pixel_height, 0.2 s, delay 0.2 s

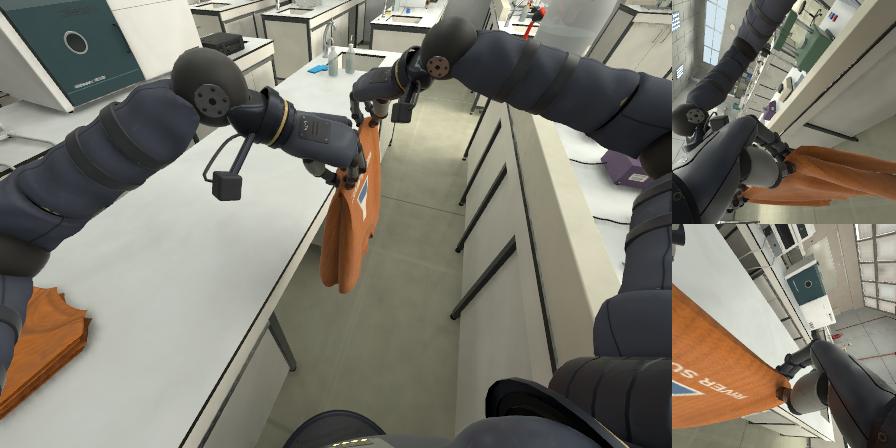R 69 267 537, 7 90 44, -88 -15 45, 0, tips 11 39 123, 26 51 124, 10 56 129, -13 47 122, -27 49 109. L 11 268 336, 21 89 40, -98 17 12, 1, tips 16 -38 125, 20 -55 127, 6 -53 127, -13 -47 122, -28 -49 109. Base. Head -15 48. Camera 674, 0 74 67, 100 0 0

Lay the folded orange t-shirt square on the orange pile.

R367122407500500500500t509533483i494486493m495481490r500500500l500500500 L342181407500500500499t503463480i499523489m499514492r500500500l500500500 B500500646 E501500
